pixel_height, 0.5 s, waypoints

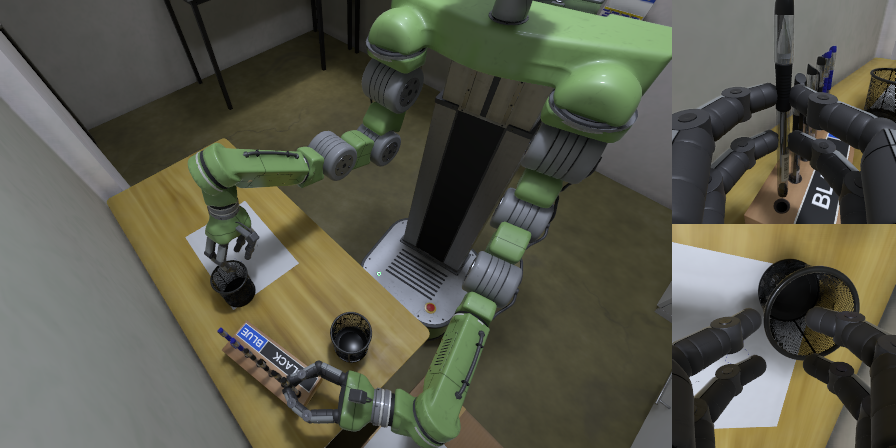R -267 663 380, -12 98 -17, -58 -21 -79, 28, tips 18 -22 147, 18 22 147, -18 21 146, -18 -21 146. L -107 667 100, -98 2 20, 20 1 98, 5, tips 18 9 146, 18 -11 146, -18 -10 146, -18 10 146. Base. Camera 805, -3 82 58, 100 4 0

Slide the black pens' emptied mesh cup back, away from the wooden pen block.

R236258129500500500501i500500500m500499500r500500500 L293387133500500500495t500486494i500521490m500521490r500480490 B500501500
